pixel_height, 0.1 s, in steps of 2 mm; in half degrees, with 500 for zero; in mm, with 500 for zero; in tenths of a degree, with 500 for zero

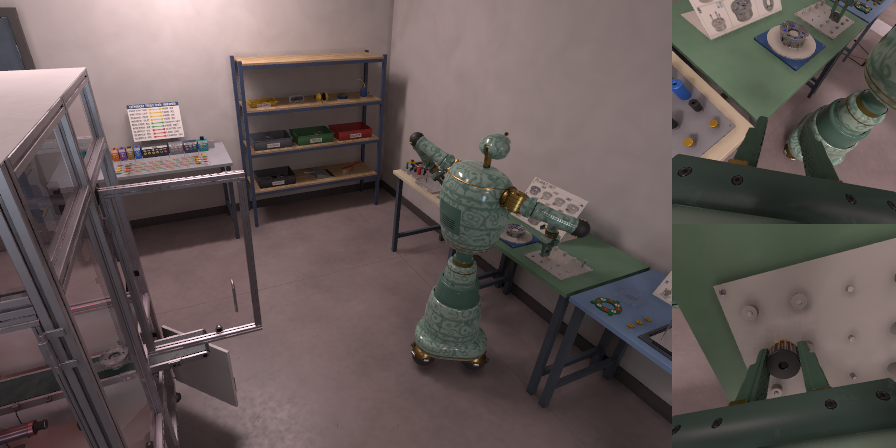R 1227 1298 1965, 0 100 -1, 93 1 37, 33. L 765 1119 2535, 62 65 -45, -59 0 -81, 40. Base. Camera 2198, 0 49 87, 100 0 0

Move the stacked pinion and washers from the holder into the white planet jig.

R539248450501500500490 L446185539 B500500500
